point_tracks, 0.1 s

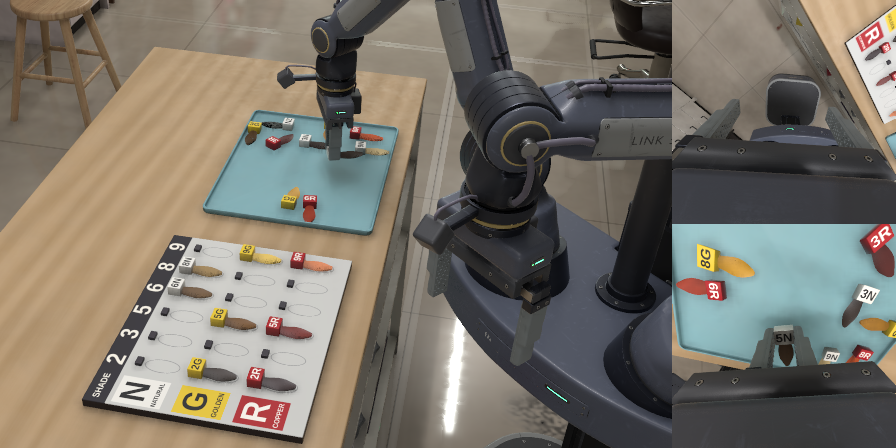R -6 -137 1603, -4 80 60, -18 -59 78, 23. L 142 92 884, -3 80 59, -59 -49 64, 110. Camera 1748, 3 -80 -59
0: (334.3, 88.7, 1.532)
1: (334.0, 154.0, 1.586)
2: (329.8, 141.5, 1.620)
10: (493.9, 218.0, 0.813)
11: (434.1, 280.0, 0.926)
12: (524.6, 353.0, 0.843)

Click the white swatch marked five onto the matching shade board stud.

0: (316.6, 94.8, 1.484)
1: (315.8, 158.4, 1.548)
2: (314.5, 152.3, 1.564)
10: (493.9, 218.1, 0.813)
11: (434.0, 279.9, 0.926)
12: (524.5, 353.0, 0.843)
